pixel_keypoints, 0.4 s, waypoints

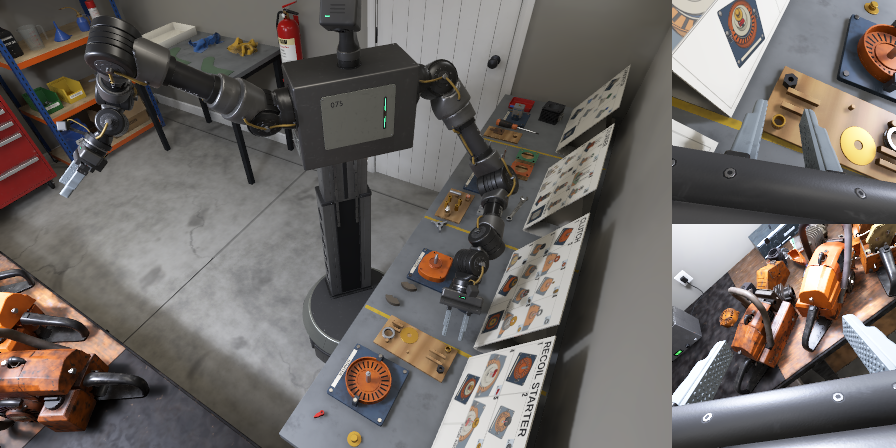R -721 -103 1058, -58 82 -4, -55 -35 76, 110. L 328 309 1113, -27 96 -5, -92 -24 31, 34. Base. Camera 1100, -6 -70 -71

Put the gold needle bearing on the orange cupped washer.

R258387500232451500230432500 L620621522601677522621687522 B500500500
